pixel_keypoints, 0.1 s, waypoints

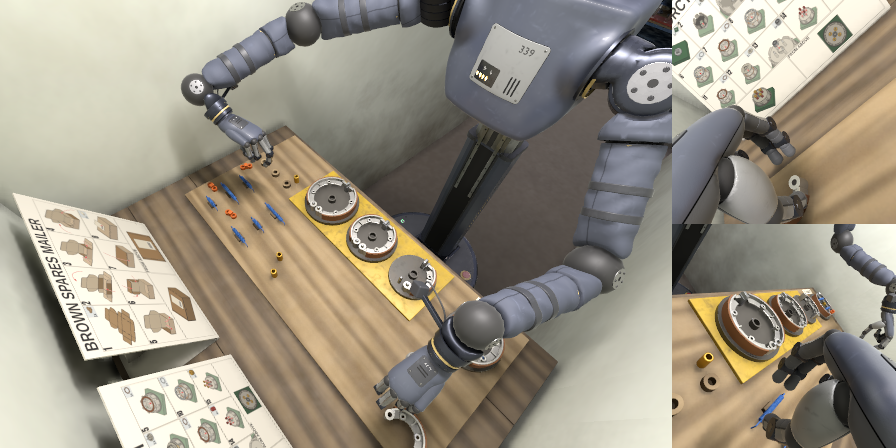R -212 -179 896, 11 69 71, 92 20 -35, 31, tips 15 24 124, 23 69 125, 6 70 126, -10 40 66, -22 39 59. L 114 309 624, -7 60 80, 81 -44 40, 35, tips 15 -21 124, 24 -72 125, 6 -72 125, -10 -40 66, -21 -39 60. Base. Camera 800, 3 -55 -83

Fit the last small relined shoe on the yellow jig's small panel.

R410343499415401502432404499t500500500i500500500m500500500r500500500l501500500 L575739495568737502554775494t500500500i500500500m501500500r500500500l500500500 B500500500
